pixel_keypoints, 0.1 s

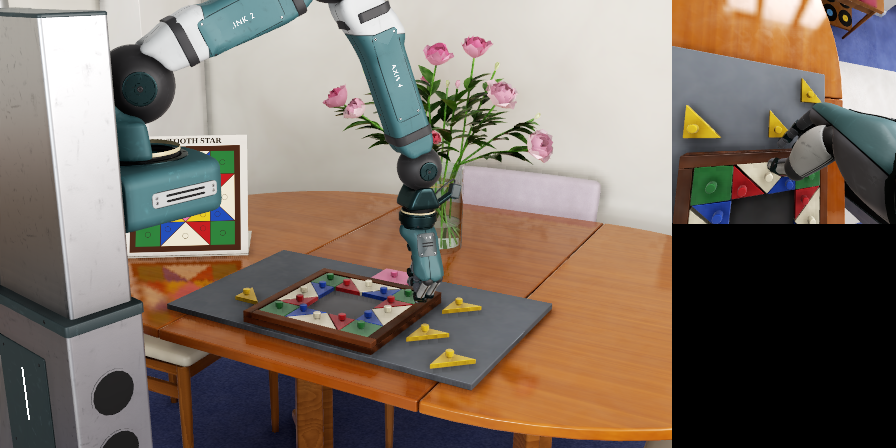R 145 118 1498, -19 60 77, 25 79 -56, 11, tips 15 28 124, 15 65 126, 7 44 74. Base. Camera 1338, -1 -96 -29

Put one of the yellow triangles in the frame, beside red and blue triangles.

R607549470582600470596622470t500500500i500500500m500500500 B500500500
